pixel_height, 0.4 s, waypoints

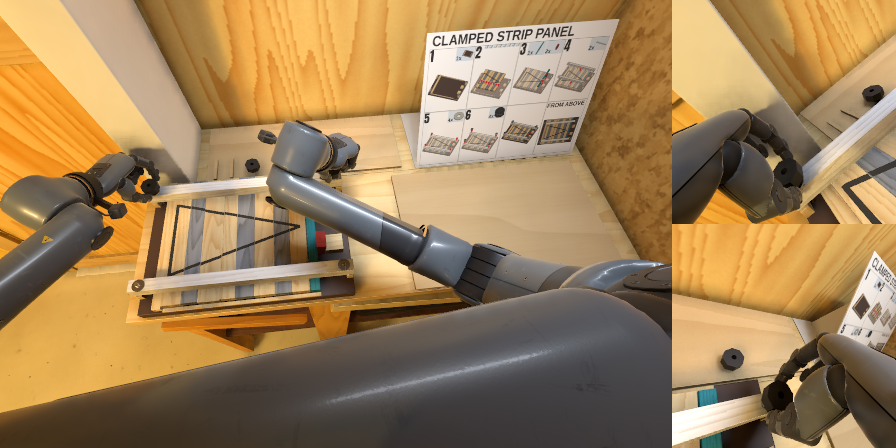R -4 582 427, 0 100 2, 61 -2 79, 15, tips 17 25 123, 26 70 125, 6 44 64, -13 42 57. L -407 583 386, 7 97 21, -4 22 -98, 16, tips 17 -24 123, 26 -69 124, 6 -45 63, -13 -42 57. Base. Head -12 63. Camera 679, 0 89 45, 100 0 0

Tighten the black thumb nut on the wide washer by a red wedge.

R333169098499465500501t500499500i500501500m500500500r500500499 L147185096500483500501t500501500i500499500m500500501r500501500 B500500500 E499499
